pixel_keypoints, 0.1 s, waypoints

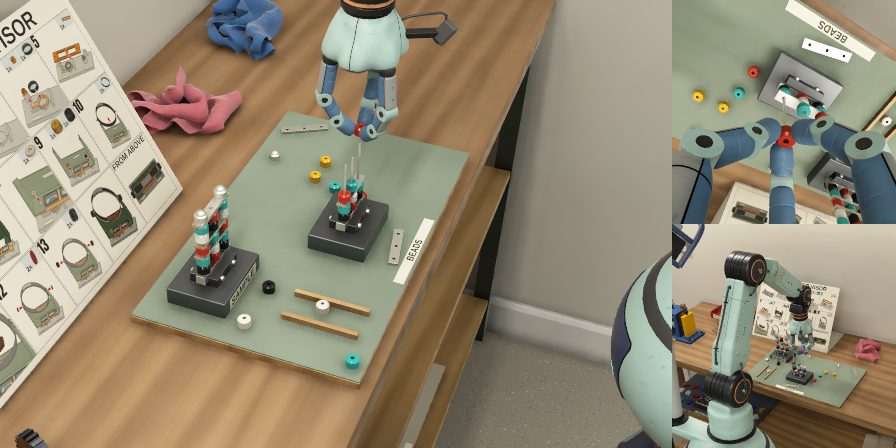R 30 -117 1208, -3 78 62, -37 57 -73, 9, tips 0 -11 146, 10 9 146, -12 5 146. Base. Camera 815, 4 -78 -62

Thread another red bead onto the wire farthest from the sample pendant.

R529222506528352503522365509t500507496i491493495m512496494 B499500500
